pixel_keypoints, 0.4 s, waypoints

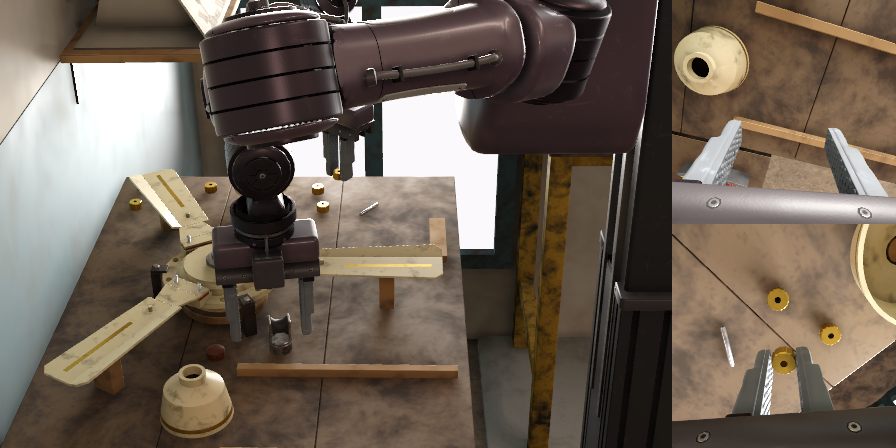R 5 -86 1744, 3 86 51, -74 -32 59, 19. L -72 112 1236, 3 86 51, 99 -9 9, 67. Base. Camera 861, -3 -86 -50

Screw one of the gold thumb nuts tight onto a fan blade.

R481305437495418443474415435 L428511500473643500396654500 B500500500
